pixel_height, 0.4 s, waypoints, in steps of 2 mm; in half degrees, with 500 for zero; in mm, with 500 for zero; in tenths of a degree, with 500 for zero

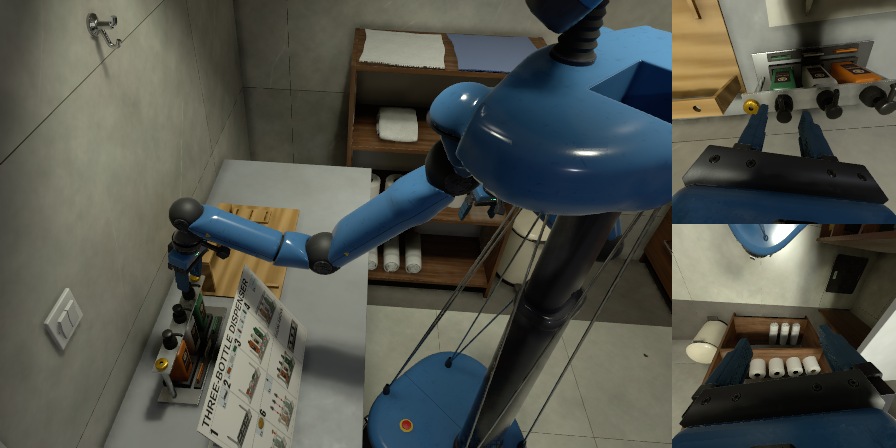R 473 1020 1179, -14 97 20, -97 -9 -22, 94. L -347 942 819, -15 99 2, -35 -4 -94, 44. Base. Camera 1979, 2 67 74, 100 -2 0

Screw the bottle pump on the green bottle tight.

R476213480500499500500 L200272532502500526516 B500500500
